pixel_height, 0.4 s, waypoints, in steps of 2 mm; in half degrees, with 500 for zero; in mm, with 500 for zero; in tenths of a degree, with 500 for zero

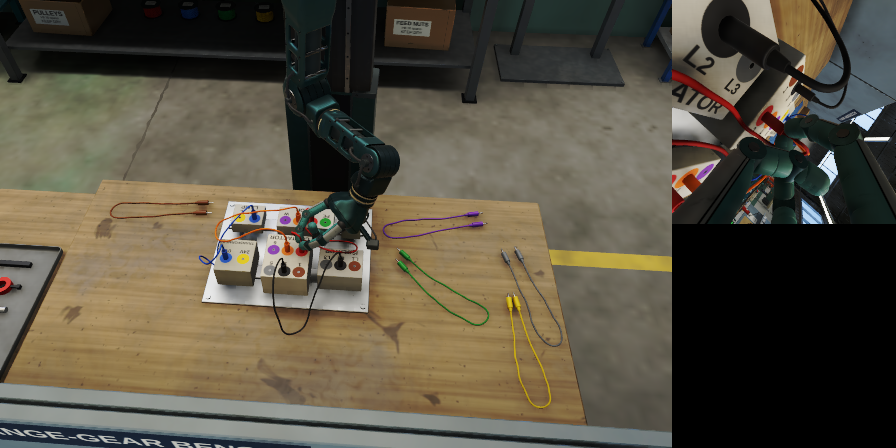R -70 917 700, -81 45 -39, -41 -89 -17, 16, tips 0 29 106, 8 5 149, -9 5 150. Base. Camera 1866, 0 77 63, 100 0 0

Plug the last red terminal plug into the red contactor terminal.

R303242474500500500514t500500499i510506498m490506498 B500500500
